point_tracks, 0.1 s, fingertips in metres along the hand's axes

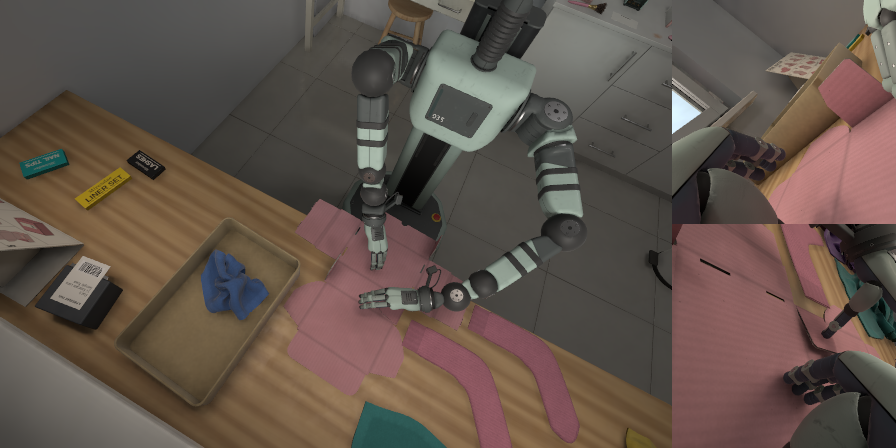R 115 79 998, -11 44 89, 23 88 -41, 81, tips 13 -10 103, 18 89 104, 3 89 105, -11 90 102. L 106 204 897, -63 36 69, 78 27 57, 81, tips 12 10 103, 18 -88 105, 3 -89 105, -11 -90 103. Base. Camera 1664, 11 -44 -89
0: (383.4, 232.9, 0.891)
1: (369.1, 234.6, 1.019)
2: (378.6, 265.7, 0.978)
3 thumb: (0.013, -0.010, 0.103)
4 index: (0.018, 0.089, 0.104)
5 middle: (0.003, 0.089, 0.105)
6 ring: (-0.011, 0.090, 0.102)
10: (410.3, 289.6, 0.815)
11: (387.9, 302.1, 0.926)
12: (361.1, 296.9, 0.869)
13 thumb: (0.012, 0.010, 0.103)
14 index: (0.018, -0.088, 0.105)
15 middle: (0.003, -0.089, 0.105)
16 ring: (-0.011, -0.090, 0.103)
base: (0.000, 0.000, 0.000)

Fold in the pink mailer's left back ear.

0: (382.8, 234.8, 0.897)
1: (368.6, 234.8, 1.024)
2: (377.8, 266.0, 0.986)
3 thumb: (0.014, -0.010, 0.104)
4 index: (0.018, 0.090, 0.104)
5 middle: (0.003, 0.093, 0.105)
10: (408.5, 290.1, 0.819)
11: (386.6, 302.5, 0.931)
12: (359.8, 297.4, 0.873)
13 thumb: (0.013, 0.010, 0.104)
14 index: (0.018, -0.089, 0.105)
15 middle: (0.004, -0.089, 0.106)
